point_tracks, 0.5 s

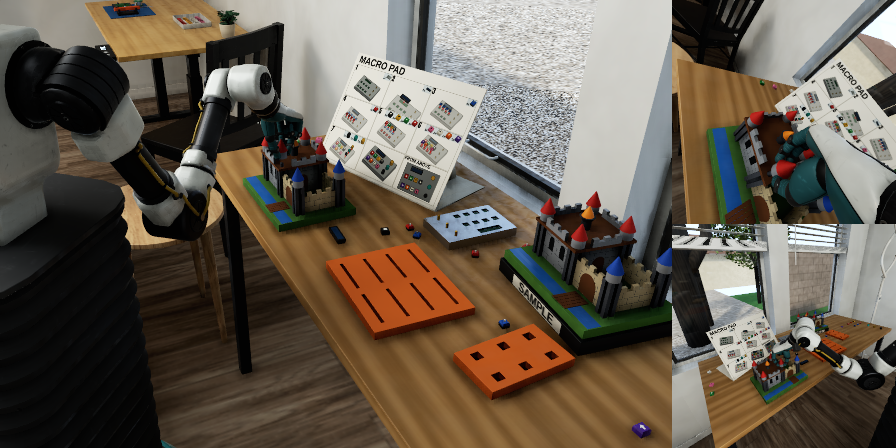R -127 -167 1479, 7 87 49, 42 -48 77, 16, tips 15 31 124, 24 62 125, 6 62 125, -10 43 56, -22 41 51. Base. Camera 728, 0 -87 -50
0: (273.7, 100.6, 1.420)
1: (276.3, 153.6, 1.465)
2: (283.8, 147.6, 1.493)
3: (0.015, 0.031, 0.124)
4: (0.024, 0.062, 0.125)
5: (0.006, 0.062, 0.125)
6: (-0.010, 0.043, 0.056)
7: (-0.022, 0.041, 0.051)
base: (0.000, 0.000, 0.000)

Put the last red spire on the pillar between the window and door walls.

0: (273.4, 102.8, 1.422)
1: (278.1, 154.2, 1.474)
2: (282.5, 150.6, 1.490)
3: (0.016, 0.041, 0.121)
4: (0.023, 0.058, 0.124)
5: (0.006, 0.056, 0.123)
6: (-0.011, 0.043, 0.056)
7: (-0.021, 0.041, 0.051)
base: (0.000, 0.000, 0.001)
